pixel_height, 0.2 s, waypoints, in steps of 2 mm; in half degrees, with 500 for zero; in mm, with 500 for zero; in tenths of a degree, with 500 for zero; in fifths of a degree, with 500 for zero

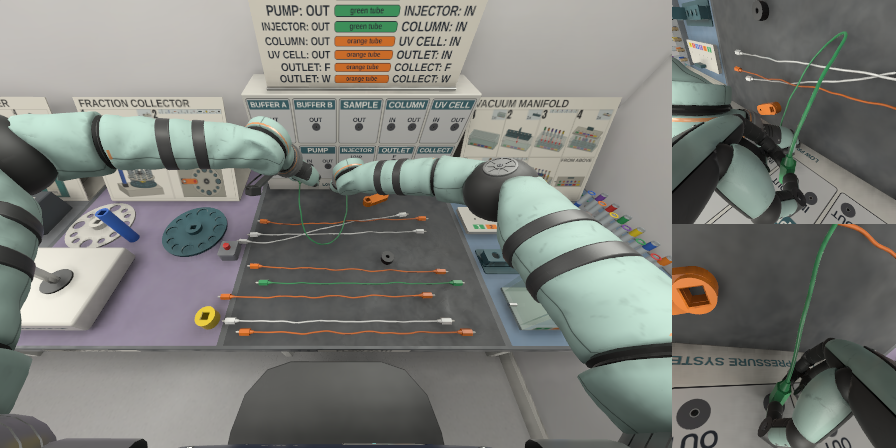R 27 467 566, 25 23 94, -63 77 -2, 10, tips 15 23 91, 14 55 92, 6 36 61. L -88 373 443, -30 63 71, -90 -43 0, 3, tips 15 -27 91, 15 -49 92, 6 -38 53. Base. Head 0 46. Camera 1388, 0 79 62, 100 0 0

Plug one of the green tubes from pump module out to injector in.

R344174461500500501501t500500500i501500500m500500500 L300177508500500500497t501493497i501507496m500500501 B500500500
